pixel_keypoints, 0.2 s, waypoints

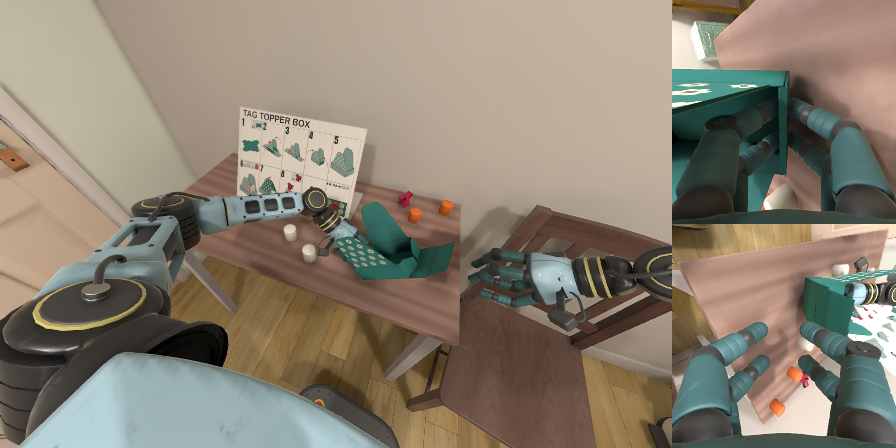R 296 110 451, -61 20 77, -61 -74 -28, 28, tips 19 -22 131, 19 22 131, -19 22 131, -19 -22 131. L 82 103 634, 66 72 22, -55 26 79, 0, tips 18 9 130, 19 -7 130, -19 -7 130, -19 9 130. Base. Head 27 48. Camera 568, 0 -67 -74

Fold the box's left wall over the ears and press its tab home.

R717573520642586514634565518t500500500i500500500m500500500r500500500 L500508500526554495529552505t500482491i500529482m500529481r500472483
